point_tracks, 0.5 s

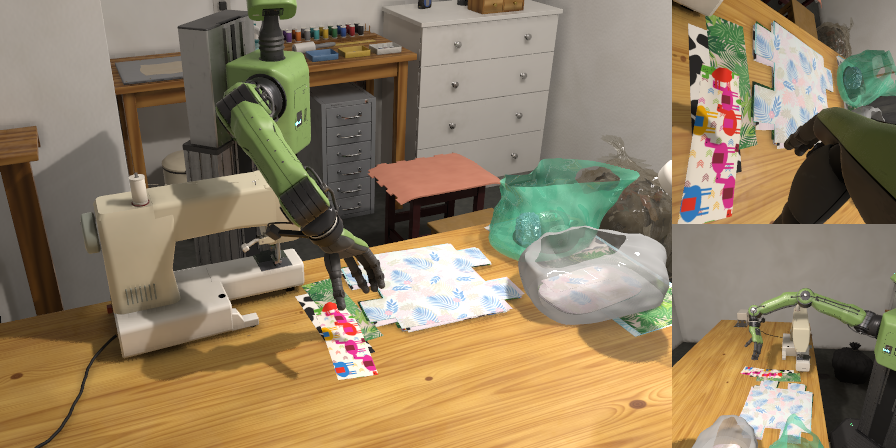R 36 133 1316, 28 96 6, 46 -19 87, 96, tips 15 -12 123, 21 104 125, 4 106 125, -13 107 122. Camera 1649, -1 -89 -46
0: (336.1, 232.5, 1.309)
1: (340.3, 303.0, 1.266)
2: (367.3, 285.7, 1.367)
3: (0.015, -0.012, 0.123)
4: (0.021, 0.104, 0.125)
5: (0.004, 0.106, 0.125)
6: (-0.013, 0.107, 0.122)

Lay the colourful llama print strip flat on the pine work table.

done
